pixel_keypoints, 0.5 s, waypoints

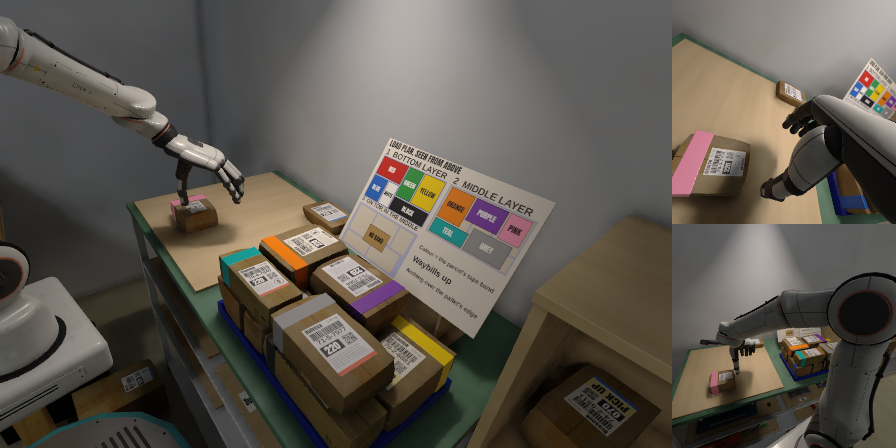R -354 -78 1033, -3 85 52, 94 -15 30, 114, tips 22 -1 177, 30 134 178, 6 134 178, -17 135 173, -39 135 152. Base. Camera 625, 8 -86 -51

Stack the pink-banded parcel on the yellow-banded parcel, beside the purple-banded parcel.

R351397578331462553379446588t500500500i500499500m500500500r500500500l499501499 B500500500
